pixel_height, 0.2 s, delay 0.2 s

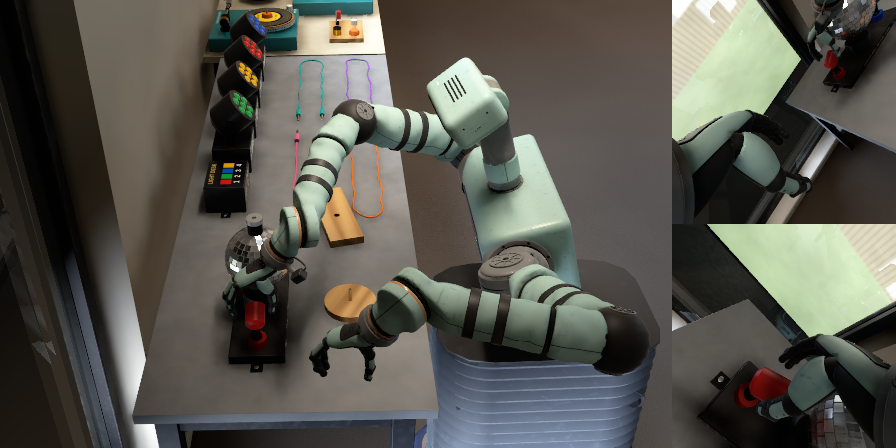R -174 1036 1201, 1 100 -2, -100 1 -1, 57, tips 13 4 104, 20 73 105, 6 74 106. L 2 937 935, 0 100 0, 97 0 -25, 57, tips 13 -4 105, 20 -73 105, 5 -74 105. Base. Camera 1149, -1 57 82, 100 1 0

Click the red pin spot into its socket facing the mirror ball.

R259290155500500500501t500500500i500500500m500500500 L345370211500500500501t501500500i500500500m500500500 B500500500
